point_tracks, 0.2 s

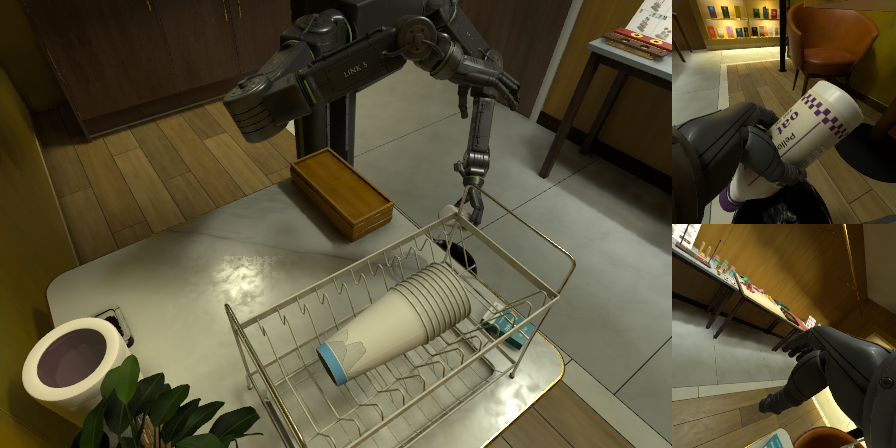R 283 -219 791, 38 67 64, 92 -20 -33, 70, tips 12 -2 104, 17 81 106, 4 81 105, -11 81 102, -23 82 89. L 394 -12 1356, -55 77 32, -51 -61 60, 52, tips 13 -5 105, 18 -70 106, 3 -70 105, -11 -70 102, -23 -69 92. Base. Camera 1509, 0 -70 -71
0: (475.8, 45.2, 0.714)
1: (461.6, 112.6, 0.806)
2: (512.1, 98.5, 0.776)
3: (0.012, -0.002, 0.104)
4: (0.017, 0.081, 0.106)
5: (0.004, 0.081, 0.105)
6: (-0.011, 0.081, 0.102)
7: (-0.023, 0.082, 0.089)
10: (483.1, 189.4, 1.318)
11: (450.6, 212.5, 1.377)
12: (466.1, 226.2, 1.334)
13: (0.013, -0.005, 0.105)
14: (0.018, -0.070, 0.106)
15: (0.003, -0.070, 0.105)
16: (-0.011, -0.070, 0.102)
17: (-0.023, -0.069, 0.092)
base: (0.000, 0.000, 0.000)

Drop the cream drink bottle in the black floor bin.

0: (475.8, 45.4, 0.715)
1: (461.6, 112.7, 0.806)
2: (512.2, 98.6, 0.776)
4: (0.017, 0.081, 0.105)
5: (0.003, 0.080, 0.105)
7: (-0.023, 0.081, 0.089)
10: (472.9, 200.3, 1.379)
11: (443.7, 223.3, 1.435)
12: (455.3, 234.0, 1.400)
13: (0.013, -0.025, 0.103)
14: (0.018, -0.061, 0.105)
15: (0.004, -0.066, 0.105)
16: (-0.011, -0.066, 0.101)
17: (-0.023, -0.068, 0.092)
